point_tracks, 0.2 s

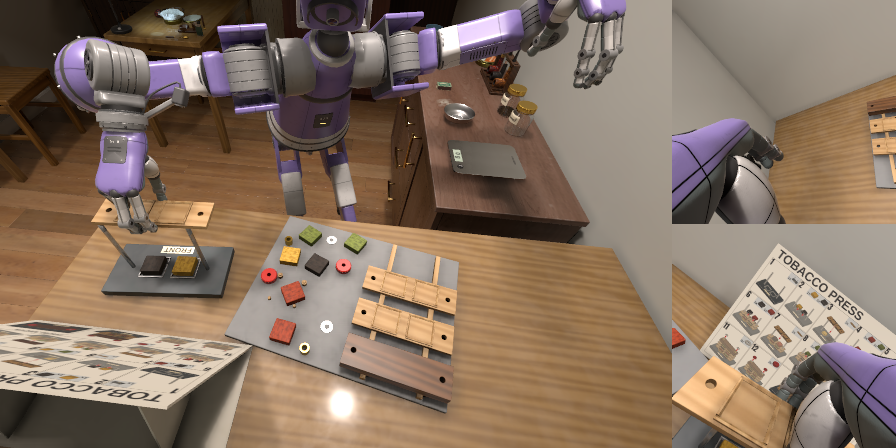R -315 -20 552, -4 64 77, -3 76 -64, 51, tips 15 11 125, 24 77 126, 7 77 126, -10 44 55. L 372 -270 539, -4 64 76, -29 -74 61, 96, tips 15 12 123, 21 -106 124, 4 -106 125, -13 -107 122. Base. Camera 1438, 4 -64 -76
0: (119.0, 155.2, 0.460)
1: (160.2, 196.7, 0.575)
2: (143.9, 227.1, 0.529)
3: (0.015, 0.011, 0.125)
4: (0.024, 0.077, 0.126)
5: (0.007, 0.077, 0.126)
6: (-0.010, 0.044, 0.055)
10: (605.1, -25.3, 0.448)
11: (533.2, 48.7, 0.575)
12: (582.5, 78.8, 0.504)
13: (0.015, 0.012, 0.123)
14: (0.021, -0.106, 0.124)
15: (0.004, -0.106, 0.125)
16: (-0.013, -0.107, 0.122)
base: (0.000, 0.000, 0.000)

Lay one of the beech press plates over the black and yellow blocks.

0: (101.4, 160.8, 0.466)
1: (143.6, 204.1, 0.575)
2: (130.4, 228.0, 0.539)
3: (0.016, 0.033, 0.122)
4: (0.023, 0.066, 0.124)
5: (0.006, 0.067, 0.123)
